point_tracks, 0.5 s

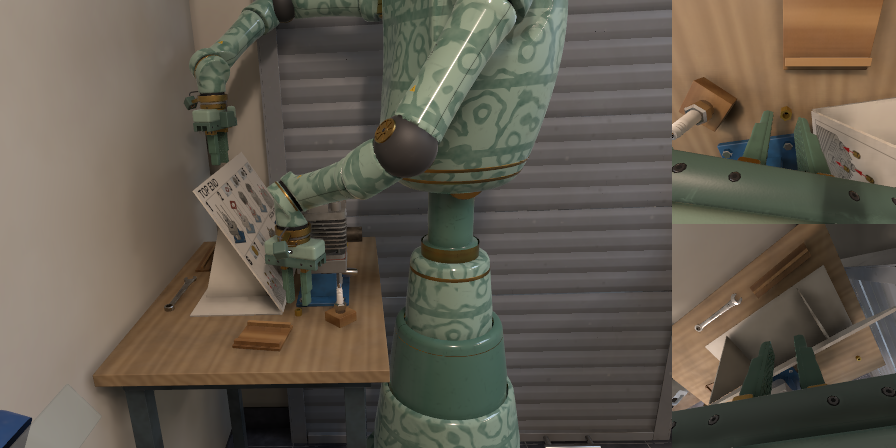R -281 -158 1229, 4 95 31, 38 -30 87, 24. L -75 146 1013, 5 95 30, -91 -8 41, 25. Base. Camera 485, -4 -95 -31
0: (213.1, 107.4, 1.192)
1: (213.6, 159.7, 1.210)
2: (224.2, 156.3, 1.248)
10: (293.1, 239.7, 0.976)
11: (287.6, 294.7, 1.022)
12: (307.5, 297.9, 1.004)
base: (0.000, 0.000, 0.000)

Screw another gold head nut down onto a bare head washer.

0: (213.1, 107.4, 1.192)
1: (213.6, 159.7, 1.210)
2: (224.1, 156.3, 1.248)
10: (293.0, 251.2, 0.983)
11: (287.4, 305.3, 1.029)
12: (307.8, 308.2, 1.012)
